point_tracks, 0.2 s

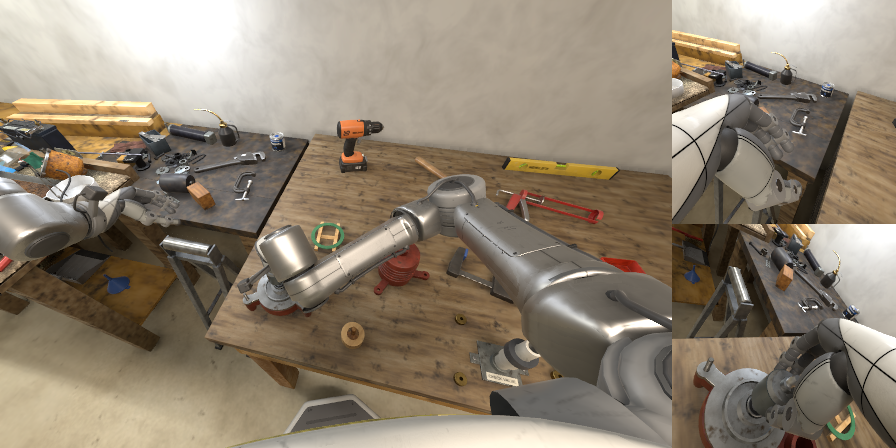R -155 117 621, -1 65 76, -54 -64 55, 38, tips 14 23 134, 26 77 135, 6 77 135, -11 46 61. L -389 -24 581, 54 24 81, 54 64 -55, 34, tips 14 -26 134, 26 -76 135, 7 -76 136, -11 -43 71. Base. Camera 689, 0 -66 -75
0: (263.9, 240.6, 0.530)
1: (278.7, 277.7, 0.605)
2: (269.5, 260.9, 0.636)
3: (0.014, 0.023, 0.134)
4: (0.026, 0.077, 0.135)
5: (0.006, 0.077, 0.135)
6: (-0.011, 0.046, 0.061)
10: (105.5, 196.0, 0.484)
11: (173.0, 219.9, 0.566)
12: (169.1, 205.9, 0.596)
13: (0.014, -0.026, 0.134)
14: (0.026, -0.076, 0.135)
15: (0.007, -0.076, 0.136)
16: (-0.011, -0.043, 0.071)
base: (0.000, 0.000, 0.000)

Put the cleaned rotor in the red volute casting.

0: (265.9, 245.5, 0.543)
1: (279.1, 279.0, 0.622)
2: (272.3, 266.6, 0.646)
3: (0.021, 0.075, 0.109)
4: (0.022, 0.049, 0.126)
5: (0.006, 0.051, 0.124)
6: (-0.011, 0.047, 0.061)
10: (105.7, 195.8, 0.485)
11: (173.0, 219.7, 0.567)
12: (169.1, 205.8, 0.596)
14: (0.026, -0.076, 0.136)
16: (-0.011, -0.044, 0.070)
